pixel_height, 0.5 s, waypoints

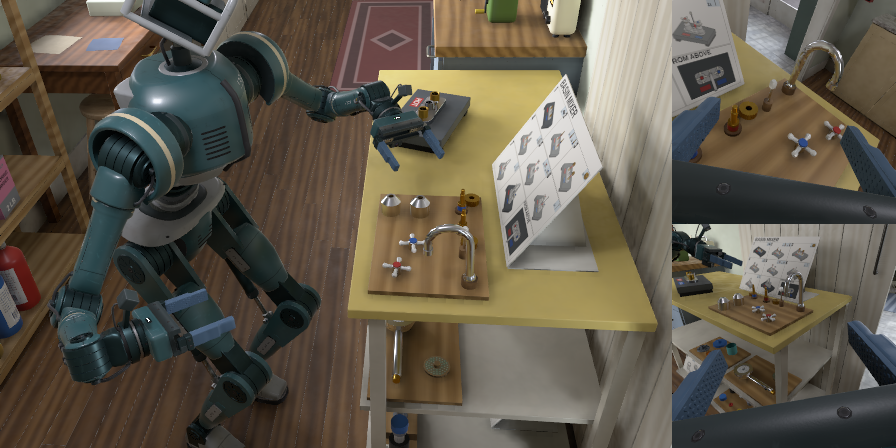R -242 769 797, 84 7 54, 54 -23 -81, 110. L 147 774 1265, 42 36 -83, -88 -6 -47, 110. Base. Camera 952, -3 60 80, 100 5 0

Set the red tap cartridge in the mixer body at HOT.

L440182126522485509448
